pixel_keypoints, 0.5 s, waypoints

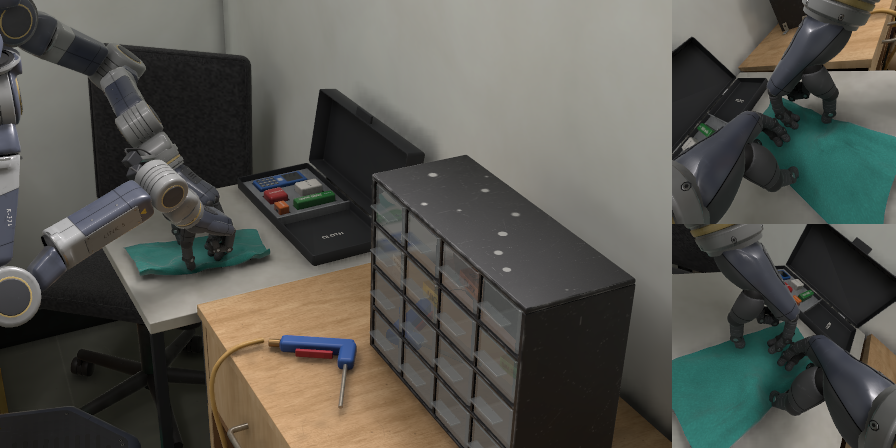R -240 61 1987, -11 82 56, 69 -35 64, 40, tips 15 19 124, 24 74 126, 6 74 125, -10 40 66, -21 39 59. L -261 29 2048, -3 94 34, -97 -11 21, 40, tips 15 -19 124, 24 -74 126, 6 -75 125, -10 -40 66, -21 -39 59. Base. Camera 996, 0 -88 -48

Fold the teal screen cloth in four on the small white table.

R370470501357559503378544499t500505500i500493500m500496500r500500500l500500500 L359432501348522500373526501t500496500i500505500m500505501r500500500l500500500 B500500500
